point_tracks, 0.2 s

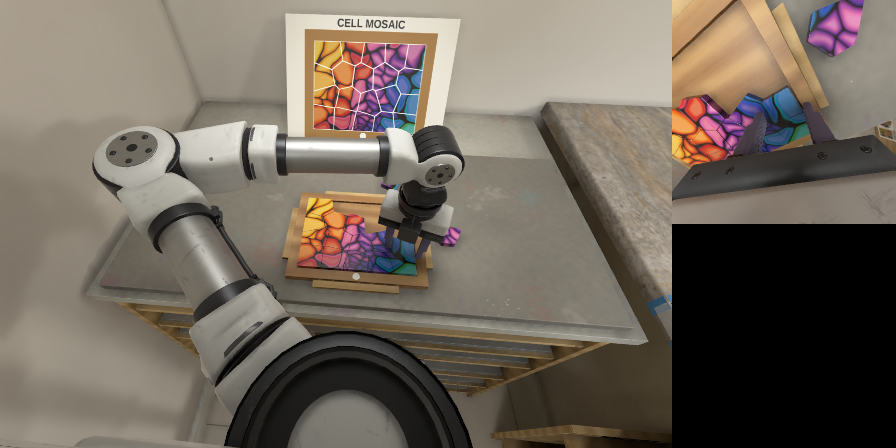R 133 44 586, 0 60 80, 92 31 -23, 52. Base. Head 5 53. Camera 547, 0 -60 -80
0: (416.6, 205.5, 0.490)
1: (385.6, 239.4, 0.595)
2: (421.6, 251.5, 0.578)
base: (0.000, 0.000, 0.000)
head: (0.091, 0.927)

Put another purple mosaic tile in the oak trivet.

0: (418.7, 201.1, 0.482)
1: (382.4, 235.0, 0.588)
2: (428.2, 249.8, 0.567)
head: (0.089, 0.925)
